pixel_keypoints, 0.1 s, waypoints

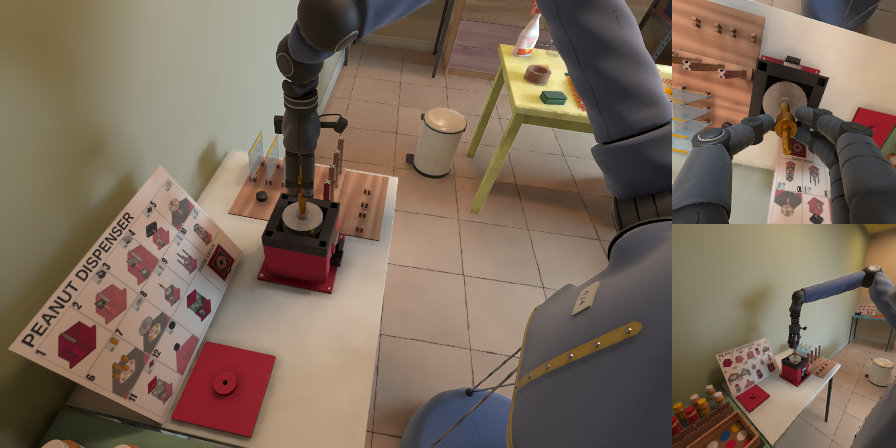R -71 -89 794, -5 67 74, -2 74 -68, 26, tips 0 -25 176, 15 23 178, -15 24 178. Base. Camera 788, 5 -67 -74

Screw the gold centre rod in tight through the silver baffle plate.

R464364499461425500469448500t500501500i500499500m500500500 B500500500
